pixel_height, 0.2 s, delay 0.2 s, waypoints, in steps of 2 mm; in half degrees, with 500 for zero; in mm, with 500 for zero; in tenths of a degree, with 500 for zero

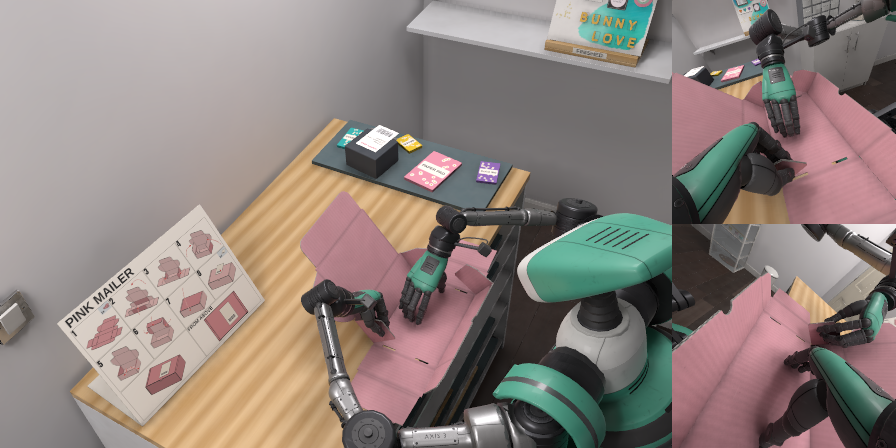R 118 1299 1067, -3 100 0, -61 -2 -79, 96, tips 14 -12 123, 21 104 125, 4 107 124, -12 107 122, -28 105 102. L 0 1248 961, 32 92 -20, -46 -3 -89, 0, tips 16 -38 124, 21 -51 126, 4 -52 125, -13 -51 122, -28 -51 110. Base. Camera 2173, -6 69 72, 100 8 0

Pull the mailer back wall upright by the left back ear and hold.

R429307429502500496500t501501501i500501500m500497502r500500500l500499501 L387331455503486530500t500483494i499509496m500503499r501504499l500502499 B500500500
